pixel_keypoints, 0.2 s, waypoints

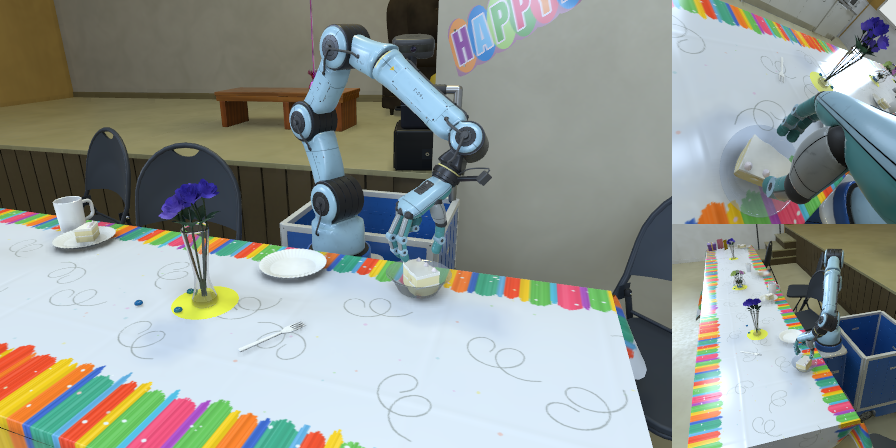R 188 58 1089, 3 93 36, -95 14 -28, 63, tips 18 15 148, 29 96 149, 7 96 149, -12 48 79, -25 46 71. Camera 1284, -3 -93 -36

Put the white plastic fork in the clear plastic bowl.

R583460499599531500564540498t500495501i498507501m499490497r500500499l500500499
